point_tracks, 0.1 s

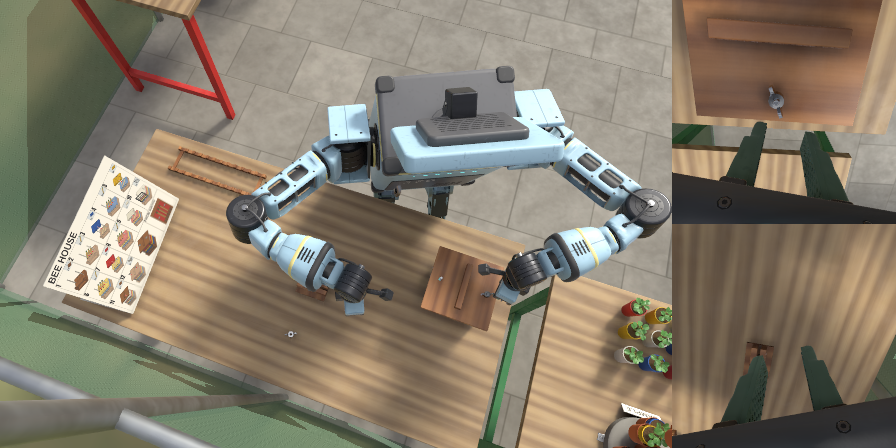R 46 205 1284, 3 33 94, 7 94 -33, 34. L 463 183 1328, 2 34 94, 49 -82 28, 34. Base. Camera 1540, -3 -33 -94
0: (352.0, 289.6, 1.170)
1: (351.0, 288.6, 1.292)
2: (352.7, 308.3, 1.275)
10: (514.0, 278.4, 1.215)
11: (503.6, 280.0, 1.336)
12: (496.0, 296.5, 1.320)
base: (0.000, 0.000, 0.000)

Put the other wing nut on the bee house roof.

0: (338.1, 296.7, 1.200)
1: (338.3, 295.1, 1.322)
2: (340.0, 314.4, 1.304)
10: (533.1, 274.2, 1.197)
11: (519.9, 275.8, 1.318)
12: (514.2, 293.4, 1.302)
